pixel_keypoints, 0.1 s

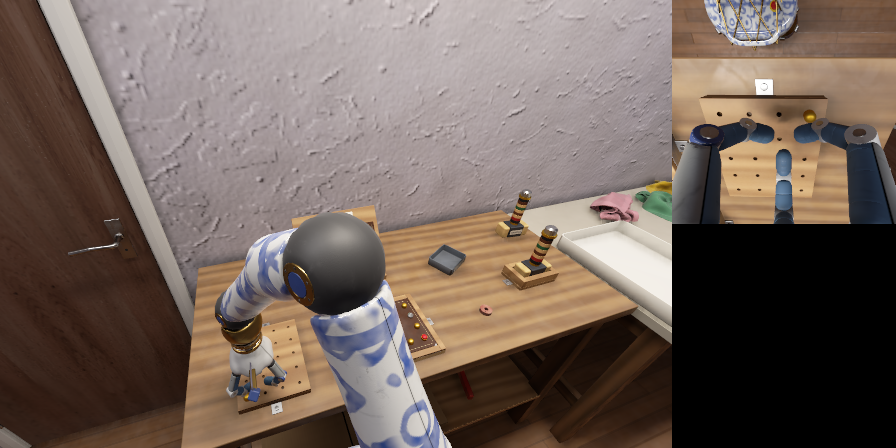R -173 355 678, 1 82 57, -98 -12 19, 25, tips 0 -20 132, 18 10 133, -18 10 132. Base. Camera 729, 0 -82 -57

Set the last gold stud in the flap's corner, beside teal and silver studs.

R400701476421750477400742479t500501500i500500500m500500500 B500500500
